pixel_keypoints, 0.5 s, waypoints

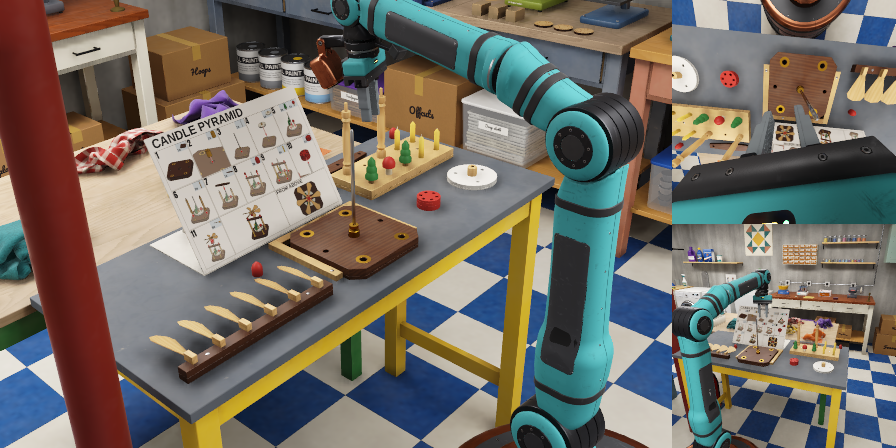R 70 -228 1670, 13 89 44, -42 45 -79, 29. Base. Camera 904, -3 -88 -48

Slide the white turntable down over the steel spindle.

R552261544566332546566347541 B500500500
